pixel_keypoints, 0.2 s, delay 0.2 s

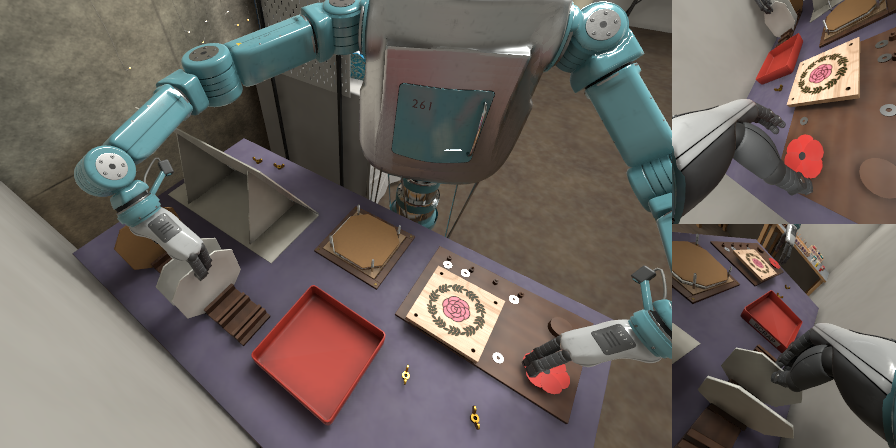R -261 81 615, 0 62 78, 80 47 -37, 0, tips 15 39 124, 21 54 125, 4 54 126. L 387 237 558, 3 64 77, 99 -13 7, 89, tips 15 5 124, 21 -99 125, 4 -99 125. Base. Camera 656, -3 -64 -77

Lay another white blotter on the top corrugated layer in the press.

R337492469357547477366558473t501508497i499496498m500496498 L761663500750694500690709500t500501500i500500500m500500500 B500500500
